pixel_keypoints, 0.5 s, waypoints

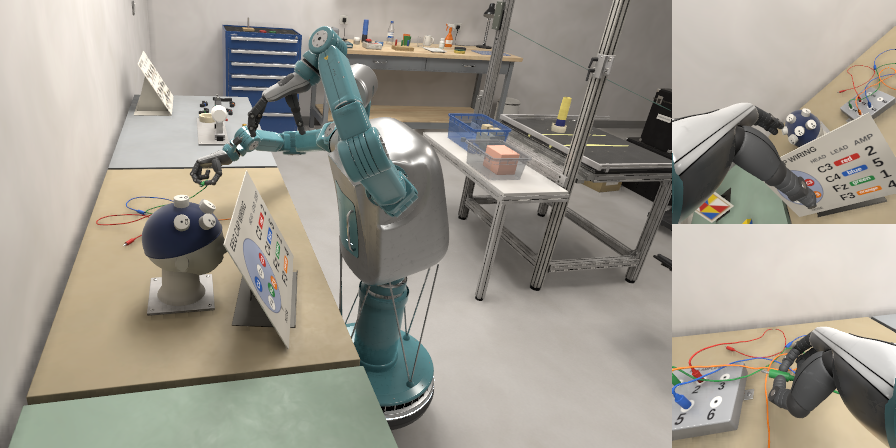R -440 -125 1694, -19 94 -29, -98 -15 14, 2, tips 18 33 107, 20 54 110, 6 45 63. L -138 -222 1221, -8 89 45, 96 -6 29, 96, tips 15 12 123, 21 -106 124, 4 -106 125. Base. Camera 793, 8 -89 -45

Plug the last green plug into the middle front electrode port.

R369339495361387499358387498t500504497i501490494m500500500 L443282500 B500500500
